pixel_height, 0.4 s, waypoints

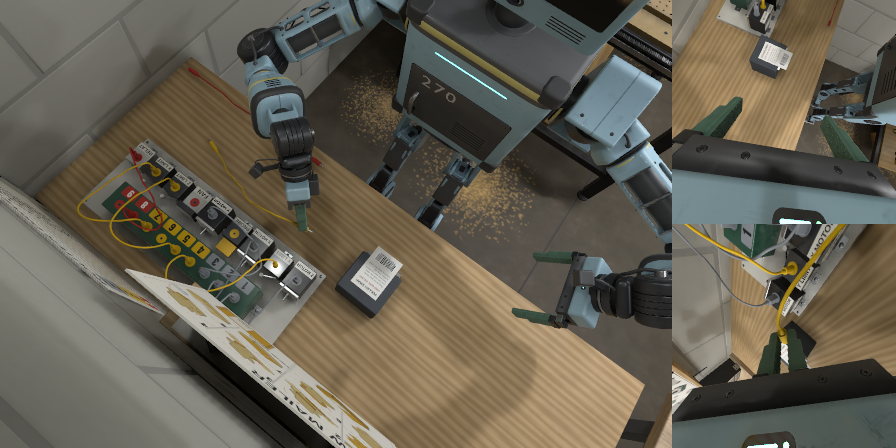R -7 953 331, 12 80 -58, -6 59 80, 11. L 422 802 168, -53 81 27, 47 1 88, 110. Base. Camera 1140, 7 94 33, 100 -7 0

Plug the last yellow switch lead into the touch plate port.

R275212227487467543489 L530283338 B500500500
